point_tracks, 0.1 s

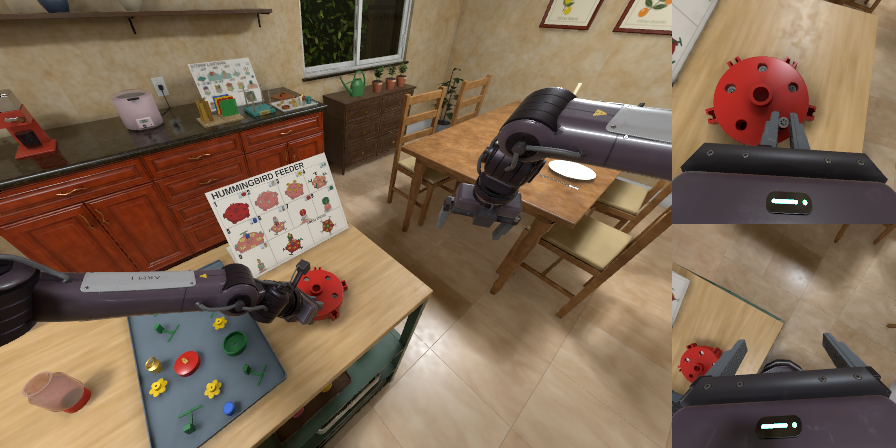R 305 10 585, 9 53 84, 95 22 -24, 110. L -56 215 690, 39 29 87, 76 43 -48, 14. Base. Camera 679, 0 -75 -66
0: (489.1, 194.8, 0.484)
1: (437.7, 221.2, 0.600)
2: (498.0, 233.6, 0.570)
10: (290.6, 301.0, 0.585)
11: (319.1, 305.6, 0.682)
12: (310.1, 298.4, 0.699)
base: (0.000, 0.000, 0.000)

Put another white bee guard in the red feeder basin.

10: (290.9, 303.0, 0.591)
11: (318.9, 307.1, 0.688)
12: (310.4, 300.3, 0.704)
